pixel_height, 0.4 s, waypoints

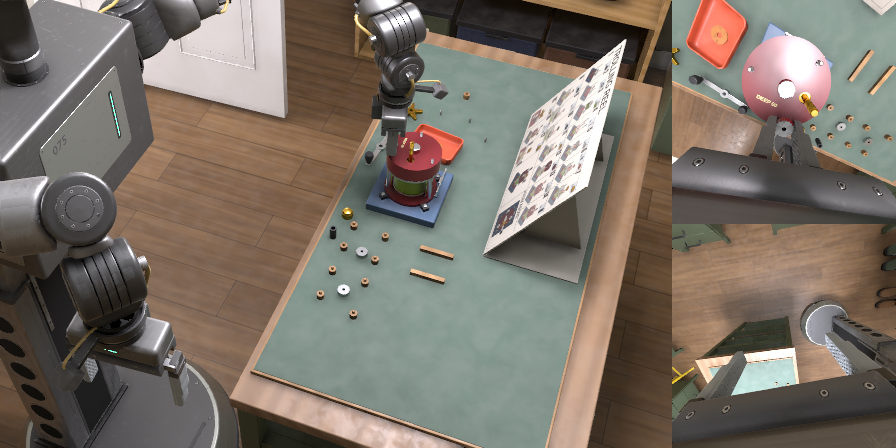R -232 960 570, 0 100 0, -96 0 27, 110. L 132 1252 1295, 0 100 0, -9 0 -100, 22. Base. Camera 1418, 1 76 65, 100 -2 0

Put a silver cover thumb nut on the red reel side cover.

R134381458 L391145160500500500491 B500500500
